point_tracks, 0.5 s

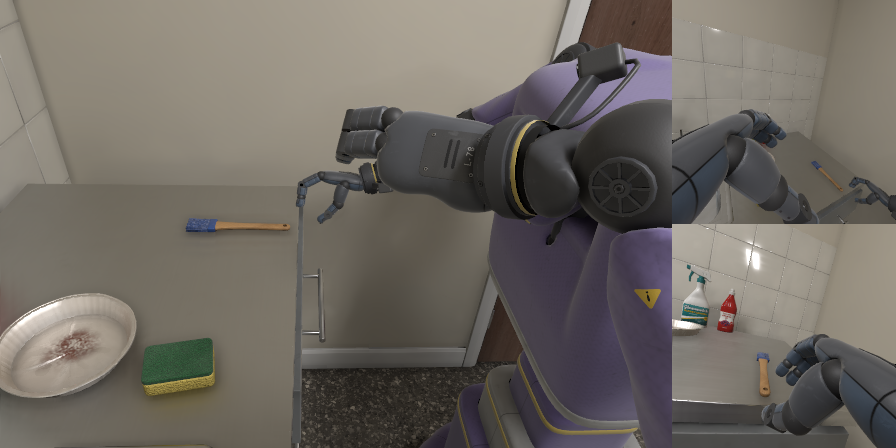R -48 -31 981, -60 79 14, -79 -61 1, 37, tips 17 14 106, 26 66 106, 7 66 106. L 60 -58 424, -7 6 100, 97 25 6, 83, tips 17 11 104, 26 -92 107, 7 -92 107. Camera 729, 4 -82 -58
0: (347.2, 160.3, 0.964)
1: (322.4, 216.1, 0.981)
2: (300.4, 199.2, 0.981)
3: (0.017, 0.014, 0.106)
4: (0.026, 0.066, 0.106)
5: (0.007, 0.066, 0.106)
10: (443.7, 119.3, 0.305)
11: (458.6, 171.8, 0.427)
12: (346.9, 142.2, 0.422)
13: (0.017, 0.011, 0.104)
14: (0.026, -0.092, 0.107)
15: (0.007, -0.092, 0.107)

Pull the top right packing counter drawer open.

0: (377.8, 218.1, 0.969)
1: (344.8, 265.1, 1.005)
2: (325.9, 248.3, 0.988)
3: (0.018, 0.014, 0.106)
4: (0.026, 0.065, 0.106)
10: (444.0, 119.2, 0.305)
11: (458.7, 171.8, 0.427)
12: (346.9, 142.1, 0.421)
